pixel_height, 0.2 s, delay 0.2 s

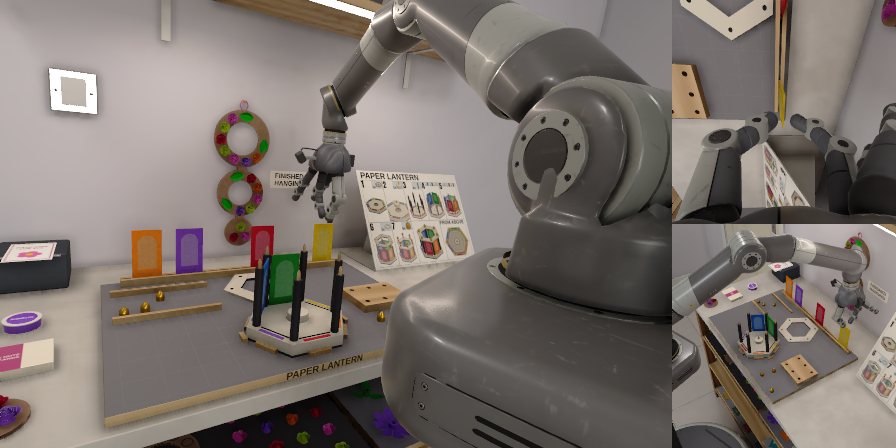R -8 188 994, -2 100 3, -51 -4 86, 16, tips 0 -21 176, 30 125 157, 0 19 178, -30 125 157. Base. Camera 351, 2 21 98, 100 -10 0

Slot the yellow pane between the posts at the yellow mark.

R324214155500500500498t500502500i500500500m500498500r500500500
